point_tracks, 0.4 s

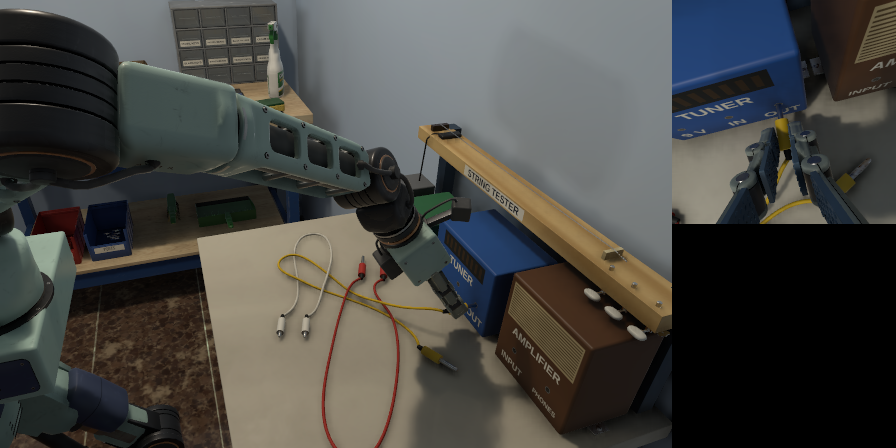R 177 118 769, 51 61 60, 32 51 -79, 13. Camera 1390, 1 -85 -53
0: (418.6, 255.0, 0.697)
1: (445.4, 293.5, 0.782)
2: (456.2, 307.1, 0.756)

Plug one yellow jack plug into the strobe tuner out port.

0: (434.3, 251.4, 0.703)
1: (461.7, 291.9, 0.784)
2: (468.6, 300.1, 0.768)
